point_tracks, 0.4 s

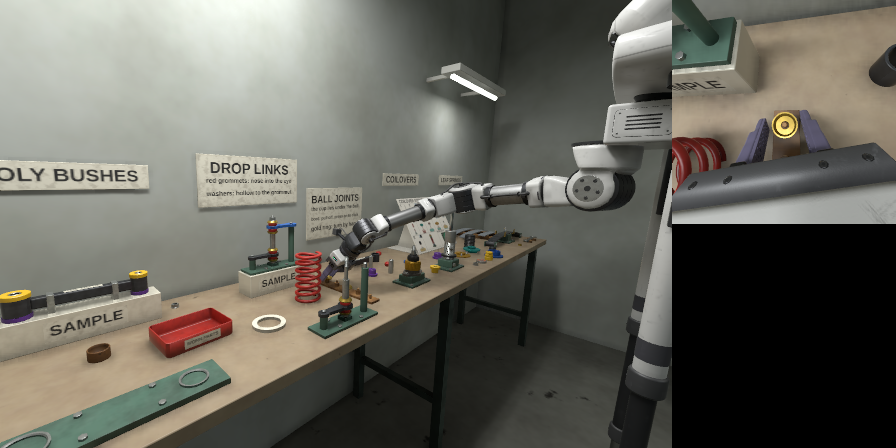R -29 178 1094, -54 69 47, 56 -12 82, 44. Base. Camera 1119, 2 -99 -15
0: (346.0, 251.7, 1.037)
1: (321.2, 276.5, 1.068)
2: (332.0, 271.9, 1.120)
base: (0.000, 0.000, 0.000)

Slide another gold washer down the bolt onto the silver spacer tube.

0: (346.0, 250.1, 1.036)
1: (323.0, 274.2, 1.075)
2: (330.3, 271.1, 1.111)
